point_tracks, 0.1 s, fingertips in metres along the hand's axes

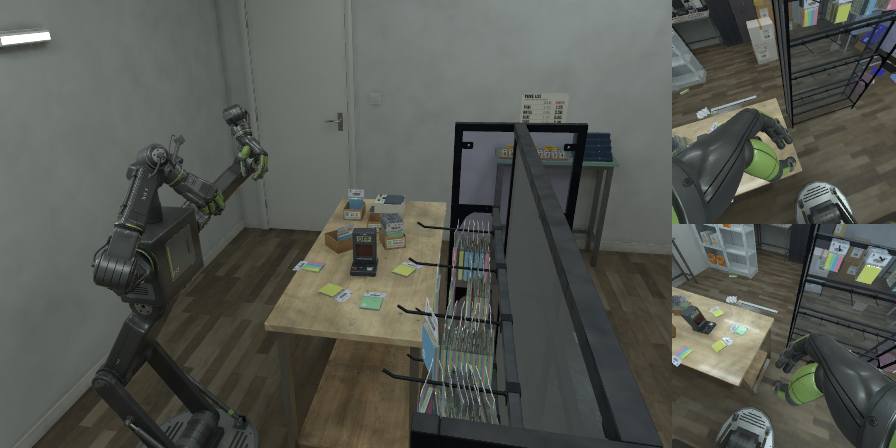R -355 -44 1456, 3 60 80, 97 18 -17, 18, tips 15 30 124, 24 63 125, 7 63 125, -10 40 66, -21 39 59. L -286 -163 1727, -19 98 -2, -97 -19 16, 19, tips 15 -30 124, 24 -64 125, 7 -63 125, -10 -40 66, -21 -39 60. Base. Camera 1091, -4 -91 -40
0: (199.4, 179.2, 1.360)
1: (203.4, 206.4, 1.459)
2: (216.0, 208.8, 1.453)
3 thumb: (0.015, 0.030, 0.124)
4 index: (0.024, 0.063, 0.125)
5 middle: (0.007, 0.063, 0.125)
6 ring: (-0.010, 0.040, 0.066)
7 little: (-0.021, 0.039, 0.059)
10: (256.7, 139.6, 1.730)
11: (244.3, 173.5, 1.730)
12: (255.2, 175.5, 1.724)
13 thumb: (0.015, -0.030, 0.124)
14 index: (0.024, -0.064, 0.125)
15 middle: (0.007, -0.063, 0.125)
16 ring: (-0.010, -0.040, 0.066)
17 little: (-0.021, -0.039, 0.060)
base: (0.000, 0.000, 0.000)

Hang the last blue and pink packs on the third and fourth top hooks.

0: (199.8, 179.4, 1.360)
1: (203.7, 206.6, 1.459)
2: (216.4, 209.0, 1.452)
3 thumb: (0.015, 0.029, 0.124)
4 index: (0.024, 0.064, 0.125)
7 little: (-0.020, 0.039, 0.059)
10: (257.0, 139.7, 1.729)
11: (244.6, 173.7, 1.730)
12: (255.4, 175.6, 1.723)
17 little: (-0.022, -0.040, 0.059)
base: (-0.007, 0.037, 0.010)
